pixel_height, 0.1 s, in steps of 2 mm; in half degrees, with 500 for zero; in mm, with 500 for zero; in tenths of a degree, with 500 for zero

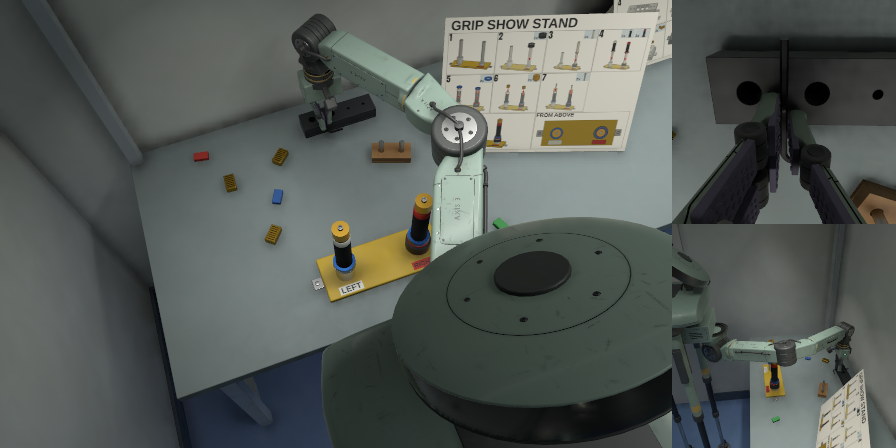R -92 1043 848, 0 100 -1, 94 0 33, 5. Base. Camera 1893, -5 88 48, 100 6 0

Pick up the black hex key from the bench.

R323117425500500500510 B500500500
